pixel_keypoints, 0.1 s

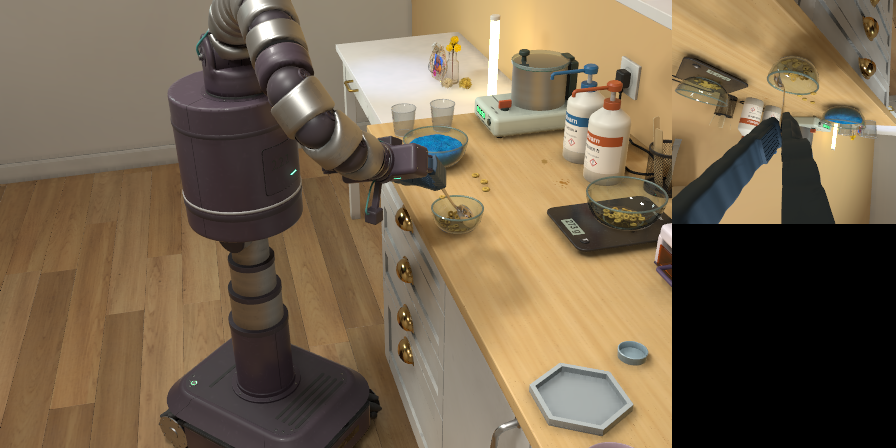R 186 -82 1506, 62 13 77, -78 7 62, 3. Camera 831, -5 -87 -50

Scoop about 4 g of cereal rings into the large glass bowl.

R552422506597438502589437501
